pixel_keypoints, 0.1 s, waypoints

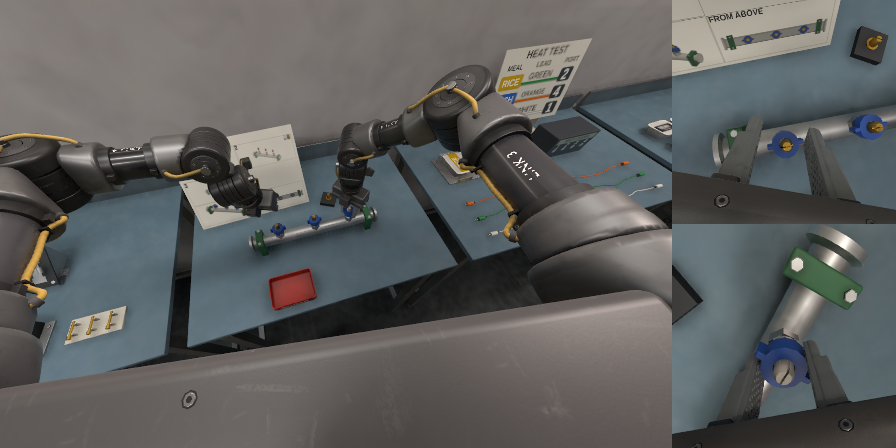R 45 -45 787, -1 55 84, 85 45 -29, 36. L -207 -51 678, 5 14 99, 99 9 -6, 38. Base. Head -8 57. Camera 738, 0 -55 -84

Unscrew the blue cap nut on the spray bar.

R514444497502473500522486494 L414458499440474499422472499 B500500500 E499499
